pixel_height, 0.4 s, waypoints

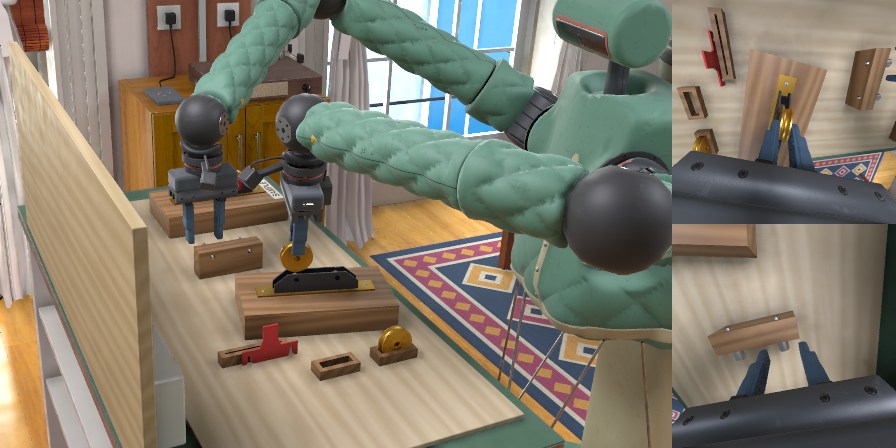R -202 665 1414, 0 100 0, -89 0 -45, 41. L -33 600 1253, -4 99 14, -21 -14 97, 14. Camera 740, 2 41 91, 100 -5 0

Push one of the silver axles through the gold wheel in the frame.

R203240059500501501500 L296245136499500499487
